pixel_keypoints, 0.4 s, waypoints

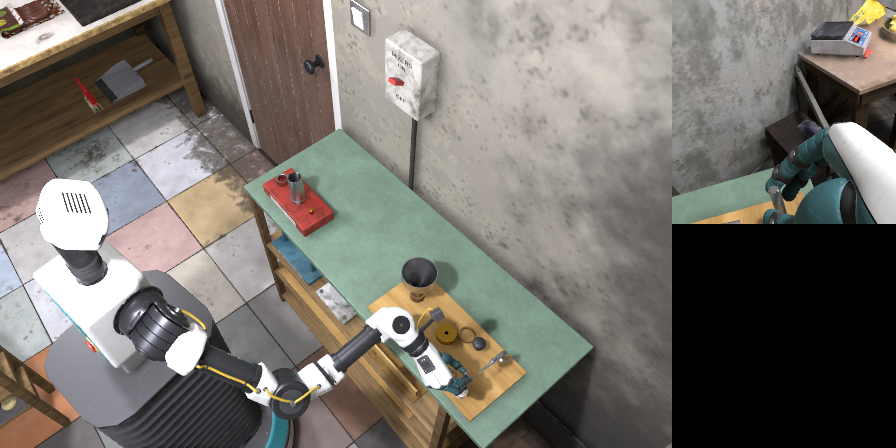R 313 373 1395, 75 31 59, 13 80 -59, 12, tips 15 33 125, 24 58 126, 6 61 126, -10 40 66, -22 39 60. Base. Camera 1496, -7 -59 -81

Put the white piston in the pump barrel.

R594712500624718497626730503t500502500i499495499m500491500r500500500l500500499 B500499500
